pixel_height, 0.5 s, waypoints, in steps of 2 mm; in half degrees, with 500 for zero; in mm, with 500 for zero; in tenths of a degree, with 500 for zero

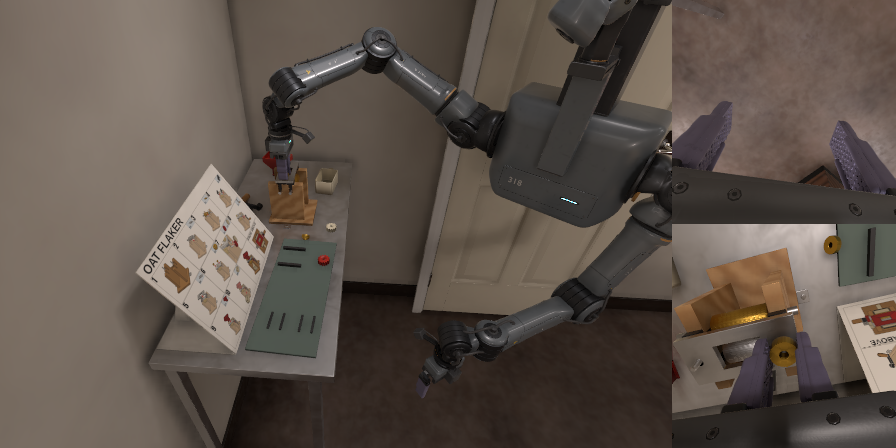R -159 585 984, 0 100 0, -13 0 -99, 25. L 275 967 511, -5 100 1, 86 3 50, 94. Base. Camera 1623, 0 63 78, 100 0 0

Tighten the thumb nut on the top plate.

R284172518500525500515 L434381328 B500500500
